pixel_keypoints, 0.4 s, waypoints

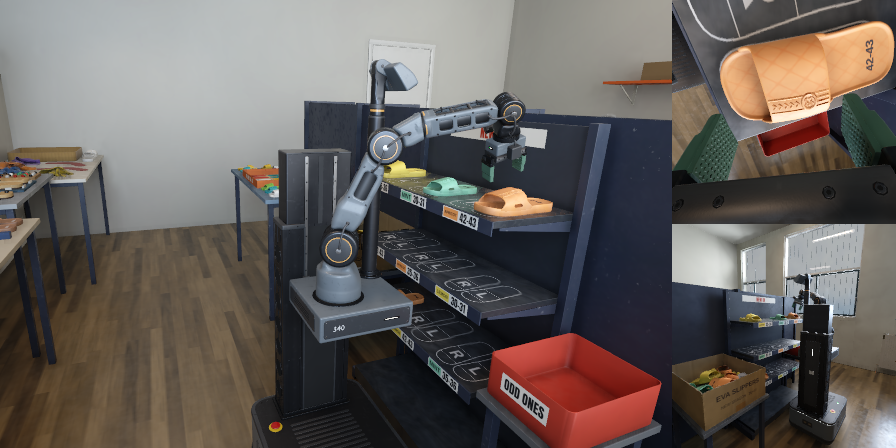R 485 -156 1263, 15 81 57, 92 -32 22, 94. Base. Camera 1375, 3 -96 -27

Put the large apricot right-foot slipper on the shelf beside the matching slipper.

R668362500648428500681410501 B431497555
